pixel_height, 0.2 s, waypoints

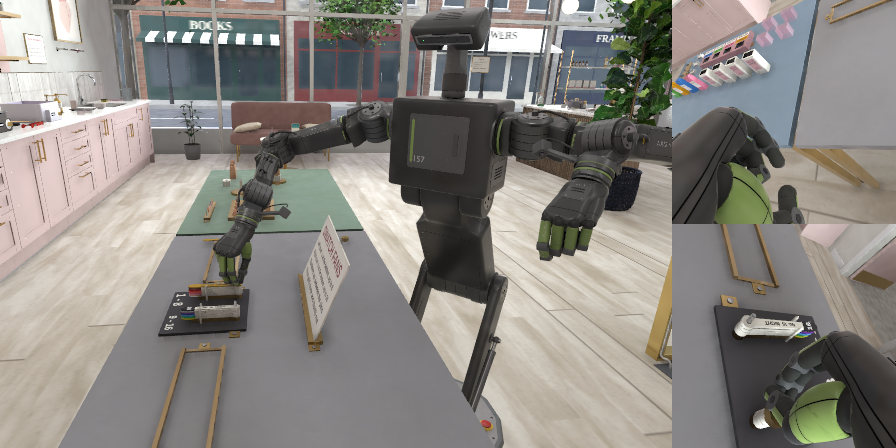R -237 500 1035, 0 100 -2, -52 -2 -85, 0, tips 28 51 117, 23 55 123, 8 58 124, -10 43 56, -22 42 51. L 371 295 706, 0 100 -1, 74 1 68, 8, tips 17 -30 107, 18 -64 108, 7 -43 74, -10 -40 66, -22 -39 60. Base. Camera 561, 1 32 95, 100 -2 0

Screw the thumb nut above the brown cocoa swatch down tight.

R237278060502501500500t490508497i498490496m498488495r500500500l501500500 L553259266500500500499t500500500i500500500m500500500r500500500l501500500 B500500500
